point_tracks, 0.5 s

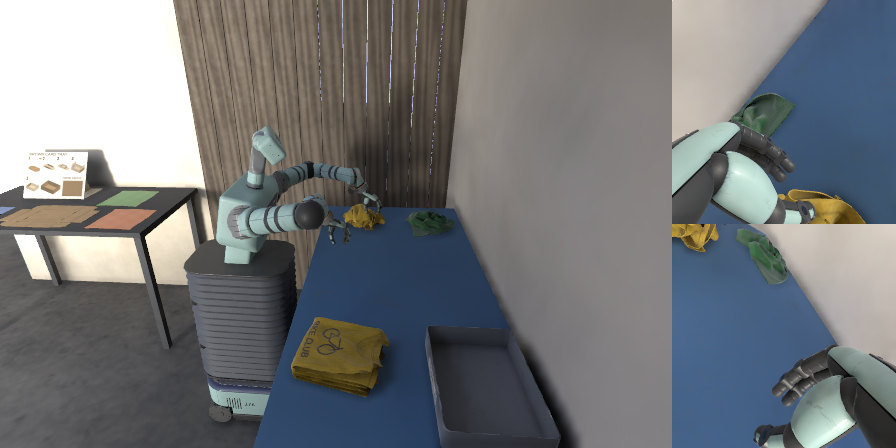R 12 70 1556, 2 91 42, 96 -14 25, 29, tips 12 18 104, 18 60 106, 4 61 106. L 178 -60 1907, 2 91 41, -98 -7 19, 30, tips 13 -18 105, 18 -60 105, 4 -60 105. Base. Camera 848, -2 -91 -42
0: (337.4, 213.0, 1.505)
1: (332.2, 241.2, 1.550)
2: (343.9, 239.4, 1.562)
3: (0.012, 0.018, 0.104)
4: (0.018, 0.060, 0.106)
5: (0.004, 0.061, 0.106)
10: (371.5, 188.0, 1.857)
11: (365.9, 210.6, 1.912)
12: (376.0, 211.3, 1.902)
13: (0.013, -0.018, 0.105)
14: (0.018, -0.060, 0.105)
15: (0.004, -0.060, 0.105)
base: (0.000, 0.000, 0.000)

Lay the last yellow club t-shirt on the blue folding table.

0: (337.4, 213.1, 1.505)
1: (332.1, 241.3, 1.549)
2: (344.0, 239.4, 1.561)
10: (371.8, 188.2, 1.860)
11: (366.2, 210.8, 1.915)
12: (376.3, 211.4, 1.905)
14: (0.018, -0.061, 0.105)
15: (0.003, -0.060, 0.105)
